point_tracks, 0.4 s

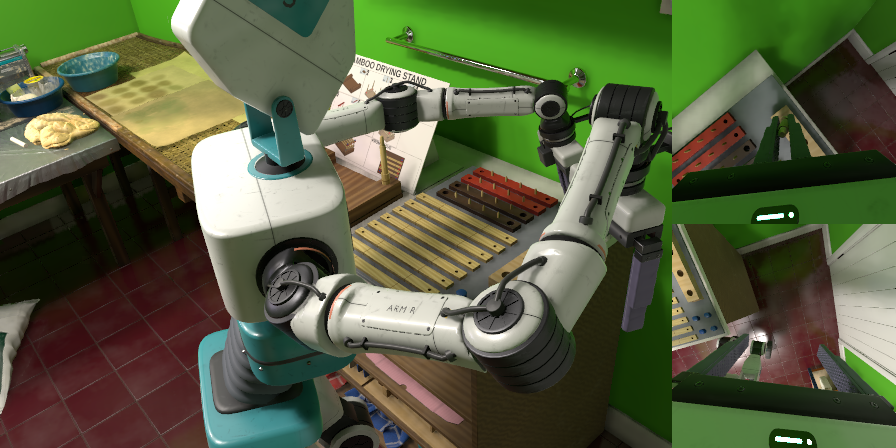R 359 86 871, 13 82 56, 24 52 -82, 128. L 516 -50 1395, 38 74 55, 14 55 -83, 15. Base. Camera 923, -13 -82 -56
0: (610.2, 213.4, 0.804)
1: (570.8, 255.9, 0.931)
2: (634.3, 322.2, 0.810)
10: (562.8, 155.6, 1.328)
11: (576.6, 204.1, 1.380)
12: (569.4, 195.7, 1.409)
base: (0.000, 0.000, 0.000)

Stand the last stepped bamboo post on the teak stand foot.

0: (610.3, 213.3, 0.804)
1: (570.9, 255.8, 0.931)
2: (634.4, 322.1, 0.810)
10: (563.2, 151.6, 1.323)
11: (575.5, 198.7, 1.381)
12: (571.4, 193.9, 1.397)
